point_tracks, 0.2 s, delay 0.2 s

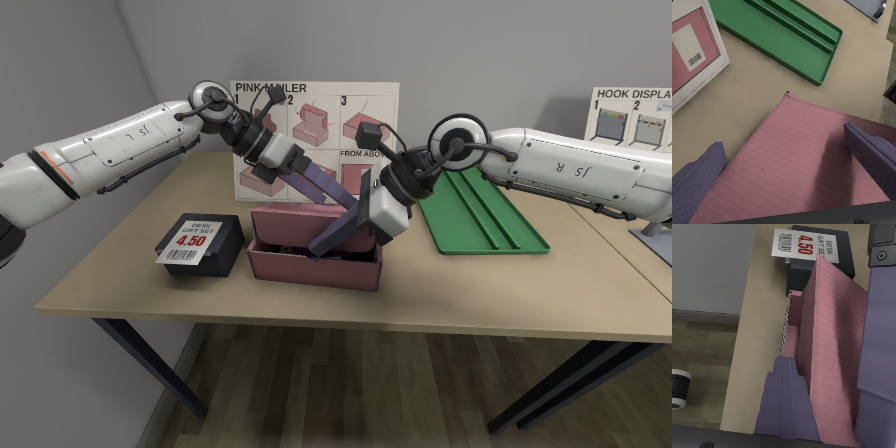R -29 38 456, -66 52 54, 12 -63 76, 0. L -4 -45 532, 72 50 47, 46 16 -87, 128. Base. Head 0 40. Camera 425, 0 -77 -64
0: (370.1, 206.1, 0.391)
1: (317.0, 249.8, 0.448)
2: (319.0, 241.5, 0.463)
10: (283.4, 163.3, 0.475)
11: (352.6, 203.9, 0.467)
12: (317.6, 197.6, 0.596)
base: (0.000, 0.000, 0.000)
head: (-0.001, 0.699)

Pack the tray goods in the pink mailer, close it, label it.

0: (371.1, 208.5, 0.382)
1: (316.7, 252.5, 0.439)
2: (318.7, 243.9, 0.454)
10: (283.0, 175.6, 0.467)
11: (352.2, 218.5, 0.472)
12: (317.7, 198.6, 0.595)
